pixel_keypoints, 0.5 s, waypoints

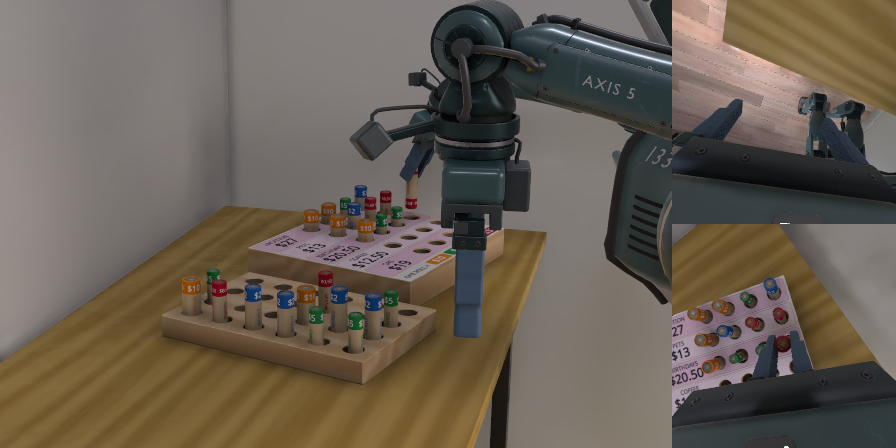R 130 -90 1910, -38 75 54, 62 -23 75, 18. L 110 59 927, 0 96 28, 13 -28 95, 110. Base. Camera 583, 0 -96 -28

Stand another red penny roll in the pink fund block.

R605378507571461511578458504 L636394500 B500500500
